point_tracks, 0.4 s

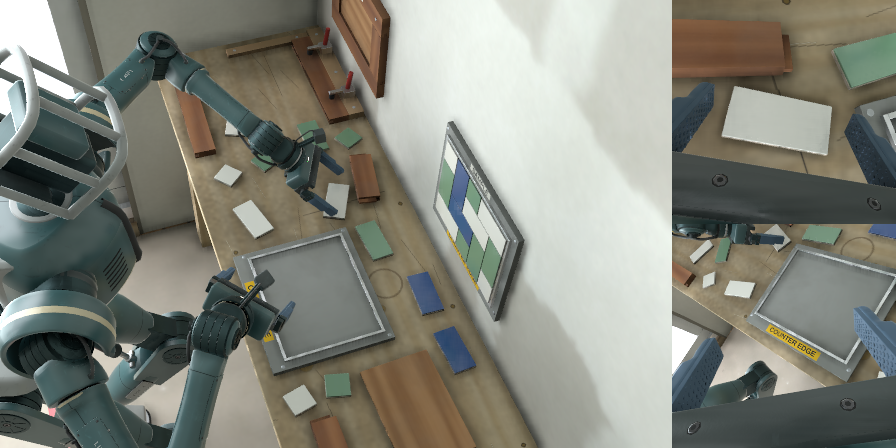R -133 117 1533, 23 -23 95, 87 48 -9, 110. L -4 -76 1980, 69 51 52, -12 78 -61, 110. Base. Camera 1562, 2 -61 -79
0: (234.8, 313.0, 1.420)
1: (225.8, 272.1, 1.539)
2: (290.7, 308.8, 1.527)
10: (295.0, 159.9, 1.919)
11: (329.8, 211.6, 1.941)
12: (336.9, 167.3, 2.020)
base: (0.000, 0.000, 0.000)

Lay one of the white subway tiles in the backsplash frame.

0: (234.9, 313.0, 1.420)
1: (225.8, 272.1, 1.540)
2: (290.7, 308.8, 1.527)
10: (297.0, 166.9, 1.934)
11: (331.5, 218.2, 1.956)
12: (338.5, 174.0, 2.035)
